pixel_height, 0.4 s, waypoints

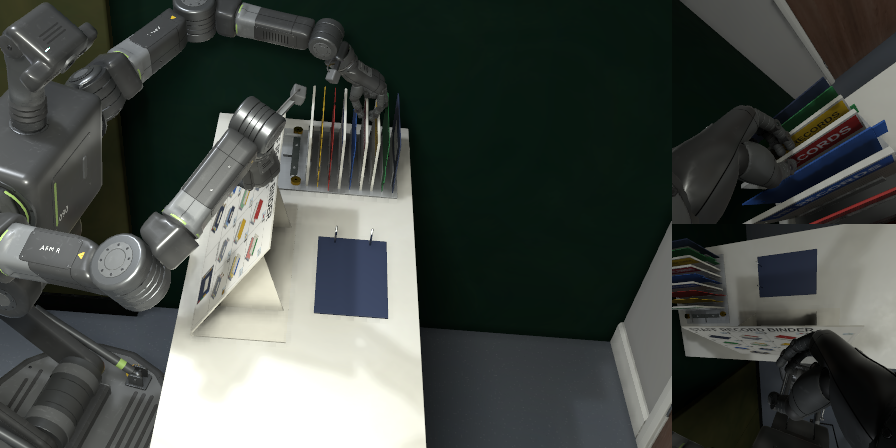R -85 1017 1262, -51 48 71, 56 82 -14, 34, tips 15 22 124, 24 72 125, 6 71 125, -10 40 66, -21 39 60. L 178 1226 1713, 4 100 7, -100 4 2, 10, tips 15 -35 124, 24 -59 125, 6 -59 125, -10 -40 66, -22 -39 60. Base. Camera 1383, 6 68 73, 100 -9 0

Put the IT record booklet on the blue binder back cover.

R241155367500500500501t500500500i500500500m500499500r500500500l501500500 L364114152500500500501t500500500i500500500m500500500r500500500l500500500 B500500500
